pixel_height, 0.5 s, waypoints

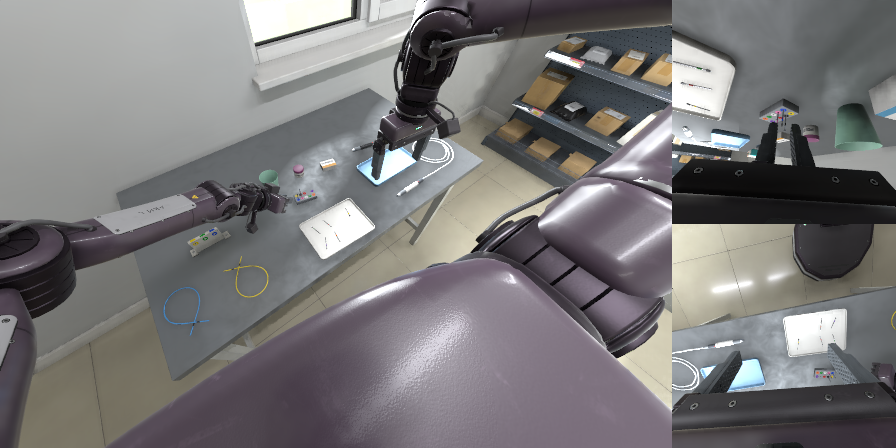R 141 364 395, 0 100 0, -86 0 -51, 110. L -166 596 477, 35 72 59, -87 2 50, 16. Camera 673, 0 85 53, 100 0 0

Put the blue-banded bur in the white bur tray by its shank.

R396163309 L288197069504504500500
